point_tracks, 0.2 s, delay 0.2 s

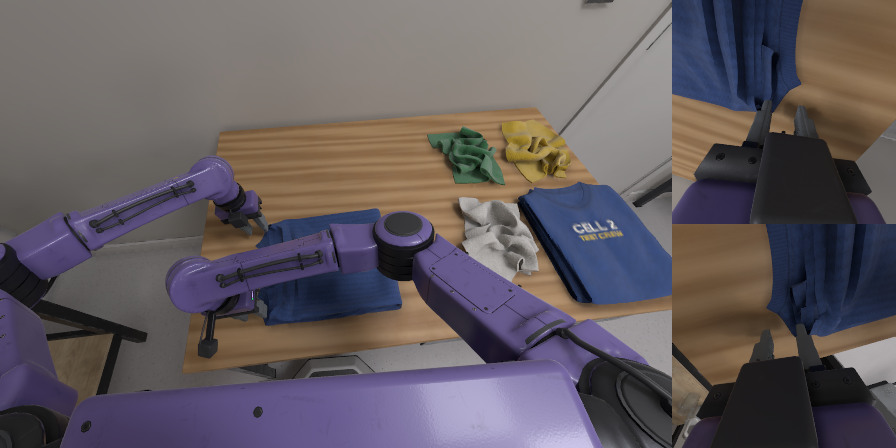R -185 198 609, 18 50 85, 98 -20 -9, 35. L -213 9 728, 18 50 85, -97 21 9, 35. Base. Head -4 58. Camera 1483, 0 -53 -85
0: (224.1, 296.9, 0.507)
1: (240.8, 313.3, 0.612)
2: (263.9, 309.3, 0.607)
10: (233.2, 201.0, 0.626)
11: (246.0, 228.4, 0.730)
12: (265.3, 224.3, 0.726)
base: (0.000, 0.000, 0.000)
head: (-0.070, 1.014)

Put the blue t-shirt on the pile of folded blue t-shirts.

0: (224.2, 295.9, 0.504)
1: (240.2, 312.7, 0.608)
2: (263.5, 308.6, 0.604)
10: (232.8, 199.6, 0.623)
11: (244.8, 227.7, 0.727)
12: (264.4, 223.7, 0.723)
